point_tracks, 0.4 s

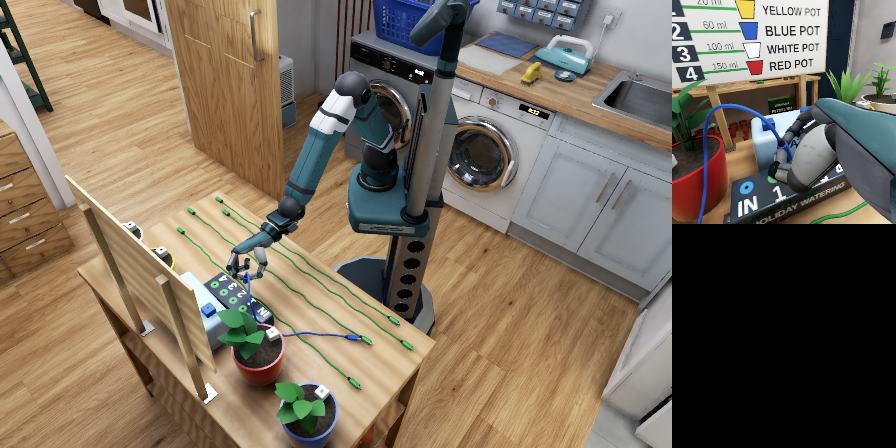R -237 151 1152, -5 99 -13, -96 -8 -27, 4, tips 18 33 106, 18 58 108, 6 45 63. Base. Camera 1038, 4 -73 -69
0: (247.5, 235.1, 1.168)
1: (248.6, 281.0, 1.156)
2: (239.4, 280.6, 1.149)
3: (0.018, 0.033, 0.106)
4: (0.018, 0.058, 0.108)
5: (0.006, 0.045, 0.063)
base: (0.000, 0.000, 0.000)

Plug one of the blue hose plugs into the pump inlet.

0: (252.0, 261.2, 1.168)
1: (255.2, 307.1, 1.135)
2: (247.2, 307.2, 1.131)
3: (0.018, 0.039, 0.103)
4: (0.019, 0.051, 0.104)
5: (0.006, 0.045, 0.062)
